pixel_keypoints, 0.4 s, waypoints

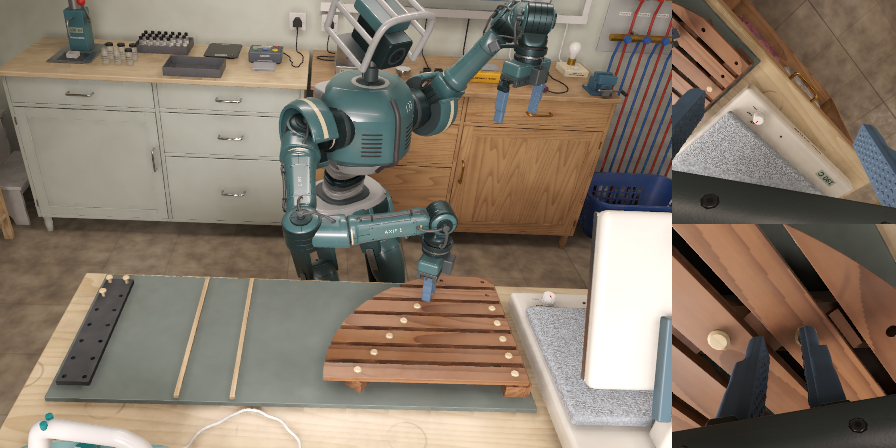R 220 161 1385, -4 83 55, 42 -49 77, 24. L 414 -257 1345, -5 84 54, 81 -29 52, 110. Base. Camera 952, 5 -83 -55

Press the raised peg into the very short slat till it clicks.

R582525490570596489580579491 L691256499697325499660341499 B500500500
